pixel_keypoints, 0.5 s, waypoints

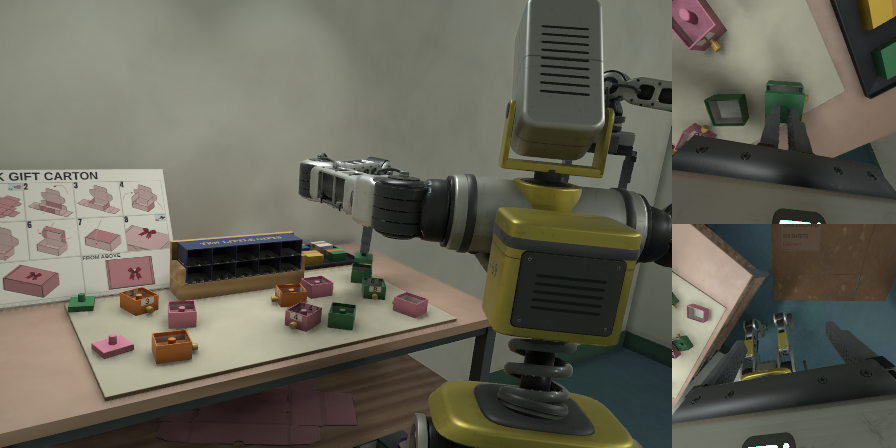R 546 -78 1161, -9 97 23, 99 10 -5, 110. L 77 63 1445, -13 96 23, 22 -20 96, 12. Base. Camera 490, 9 -97 -23

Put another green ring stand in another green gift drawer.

R765359500 L534480504528544499527547507 B500500500
